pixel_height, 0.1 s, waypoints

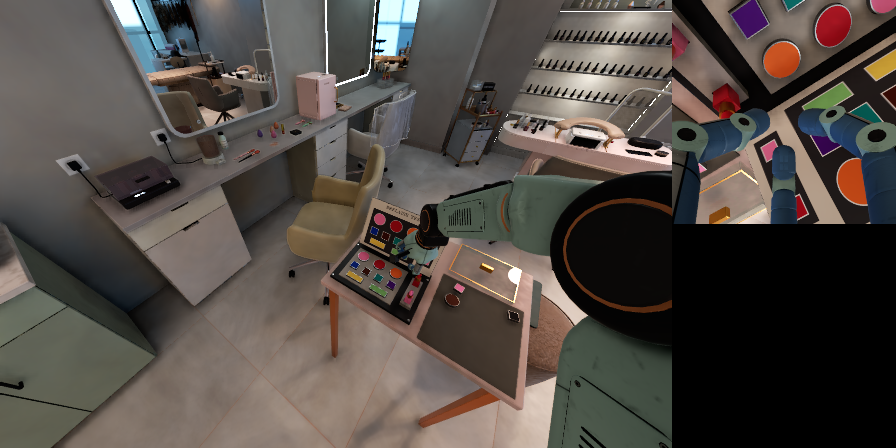R 236 566 435, 2 95 31, 8 -31 95, 25, tips 0 -20 147, 17 10 147, -18 10 147. Base. Camera 689, 0 69 73, 100 0 0

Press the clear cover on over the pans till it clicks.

R427256133500500499500i500500500m500500500 B500500500
